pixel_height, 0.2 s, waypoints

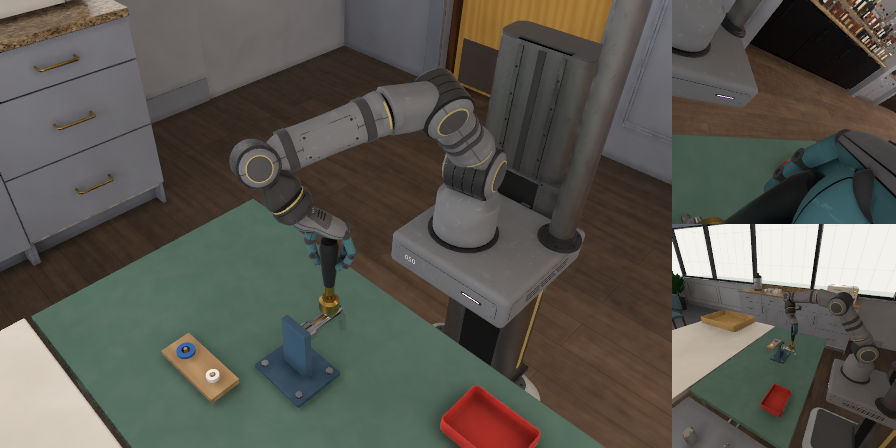R -9 680 725, 0 100 0, 99 0 -14, 22, tips 13 20 104, 21 55 106, 5 56 105. Base. Camera 899, 0 64 77, 100 0 0

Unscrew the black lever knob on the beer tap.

R329260218500535500502t500499500i500501500m500501500 B500500500
